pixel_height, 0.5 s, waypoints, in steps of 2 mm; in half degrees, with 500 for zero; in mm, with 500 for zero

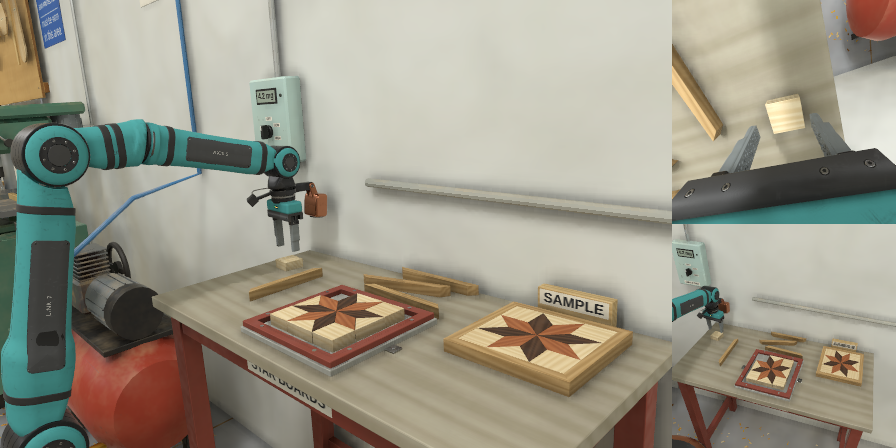R -157 375 1430, 0 100 0, -58 0 82, 70. Camera 1291, -2 22 97, 100 7 0

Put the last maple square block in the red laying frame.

R288255441501501501500
